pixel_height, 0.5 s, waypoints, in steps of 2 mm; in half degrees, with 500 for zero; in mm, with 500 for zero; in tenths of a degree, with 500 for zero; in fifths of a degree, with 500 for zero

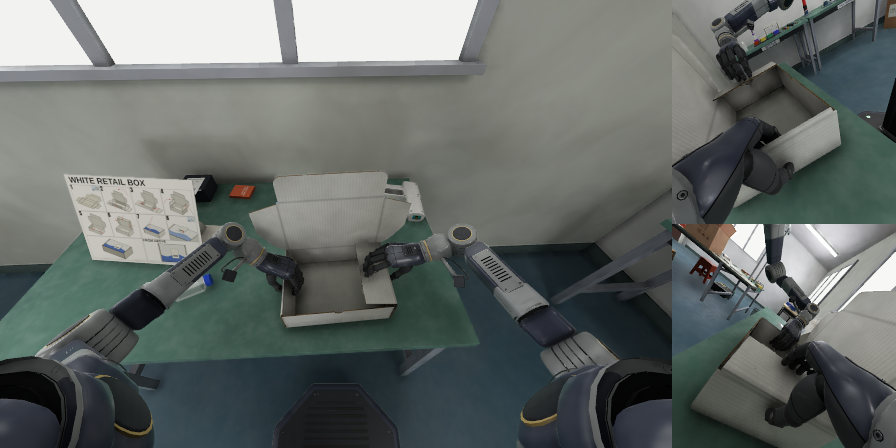R 130 590 327, -46 89 -2, -89 -46 -5, 71, tips 15 6 125, 21 91 126, 4 93 125, -12 89 122, -27 91 109. L -150 648 305, 9 97 -23, -100 9 -2, 15, tips 16 -37 121, 21 -67 124, 4 -67 123, -12 -67 121, -28 -66 109. Base. Head 0 48. Camera 1449, 0 74 67, 100 0 0

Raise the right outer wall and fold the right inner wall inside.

R379277419500500479491t501504500i500495500m500495500r500496500l500496501 L286291398500500500485t499479492i499519494m500509498r501503499l500503500 B500500501
